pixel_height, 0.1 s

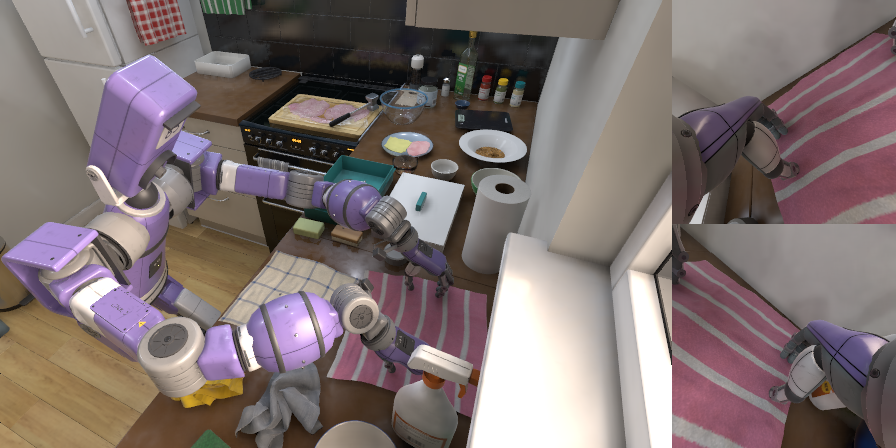R 112 729 374, 1 100 0, 96 -1 -29, 50, tips 15 15 124, 21 79 125, 4 79 125, -12 80 122. L 182 730 583, 1 100 0, -96 1 29, 50, tips 15 -14 124, 21 -79 126, 4 -80 125, -12 -80 122. Base. Camera 754, -3 66 75, 100 5 0

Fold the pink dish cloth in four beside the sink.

R407373017500500499499t500500500m500500500r500500500 L423290016500500499501t500500500m500500500r500500500
